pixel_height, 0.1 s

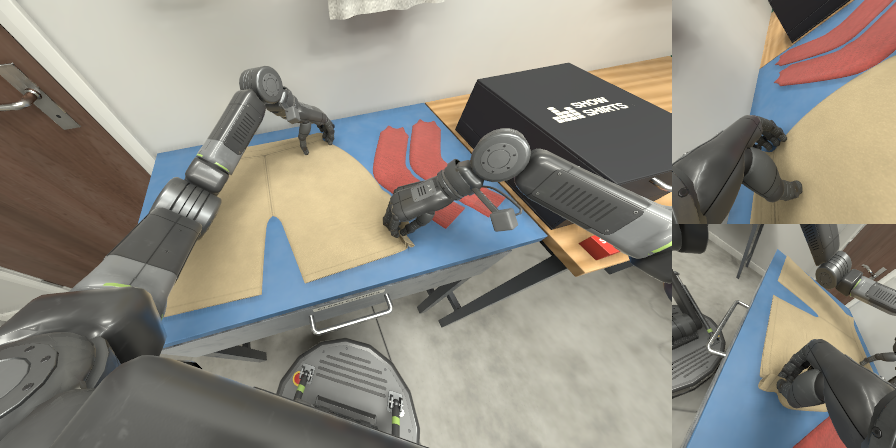R 130 425 256, 0 100 0, -100 0 -1, 0, tips 14 46 122, 16 59 126, 3 55 125, -13 52 123, -27 52 109. L -71 425 565, 2 100 2, -84 3 -55, 64, tips 15 -7 124, 21 -86 125, 4 -87 125, -12 -87 122, -27 -89 109. Base. Head 15 48. Camera 604, -3 83 55, 100 4 0

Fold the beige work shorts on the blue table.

R402232176500500500500t504525487i503479492m501492496r500499499l500500500 L317145176500500500497t500498500i500502500m500502500r500502500l500501500 B500500500
